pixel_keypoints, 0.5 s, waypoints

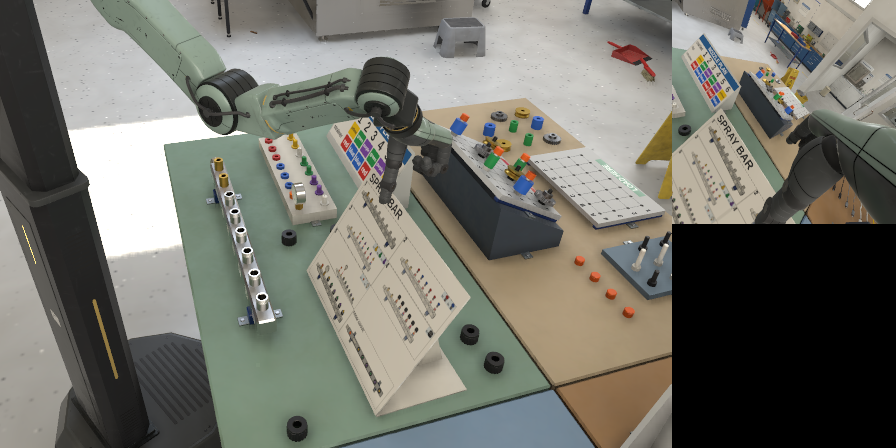R 138 -78 1121, -3 79 61, 73 -40 56, 81, tips 20 -13 147, 20 121 150, 8 53 90, -13 48 80. Base. Camera 977, 3 -79 -61

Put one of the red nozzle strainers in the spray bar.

R581348500554451499592419501t500500500i500504498m500500499r500500500 B378497531
